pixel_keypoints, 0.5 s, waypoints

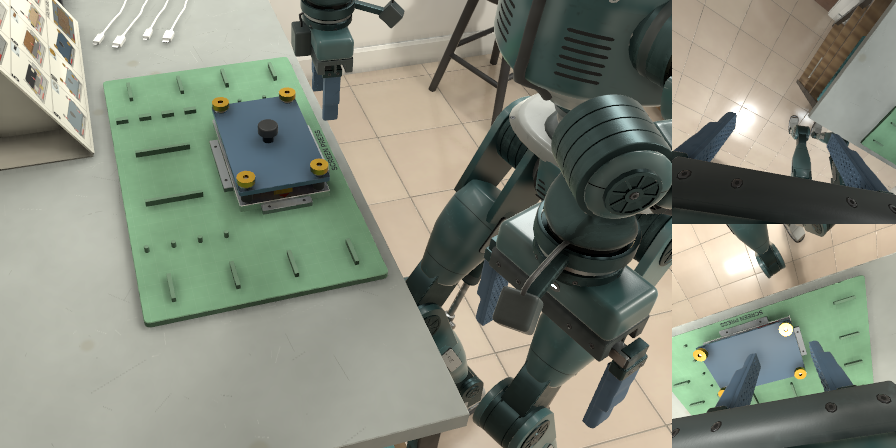R -16 -178 1123, -4 72 69, 22 68 -70, 60. L 165 107 648, -3 72 70, -58 -58 57, 110. Base. Camera 842, 3 -72 -70

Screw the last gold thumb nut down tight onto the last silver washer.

R499181502483275499511319505 L739544500
